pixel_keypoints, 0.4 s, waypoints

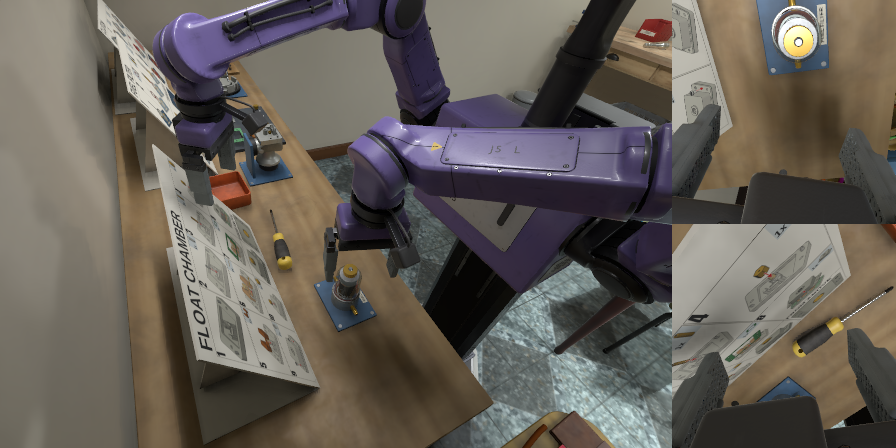R -211 -79 584, -10 71 70, 14 -68 72, 94. L 41 72 532, -9 71 69, 98 -4 17, 94. Base. Camera 603, 9 -71 -70

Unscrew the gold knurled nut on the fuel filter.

R368337500367462500392406500 L527470580547560540484535598 B500500500
